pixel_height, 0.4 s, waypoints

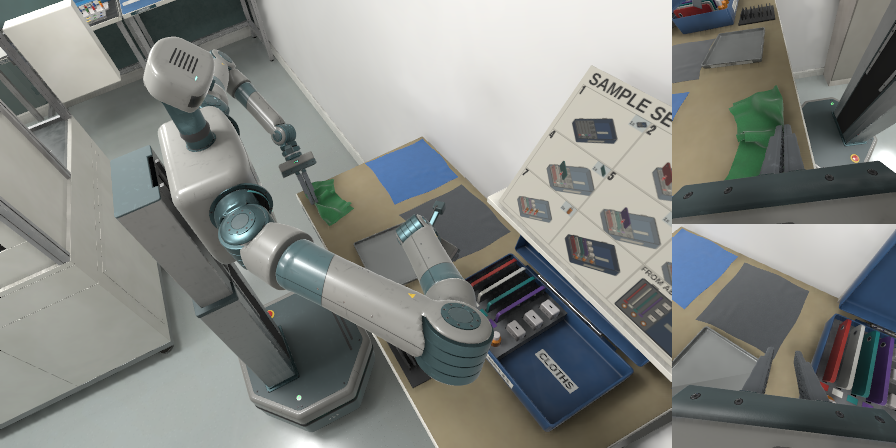R 139 969 645, 36 87 35, 70 0 -72, 38. L -276 1059 987, 28 72 -64, -91 0 -41, 3. Base. Camera 1078, -14 77 63, 98 18 0

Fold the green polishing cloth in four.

R446251109 L314197019500496500503
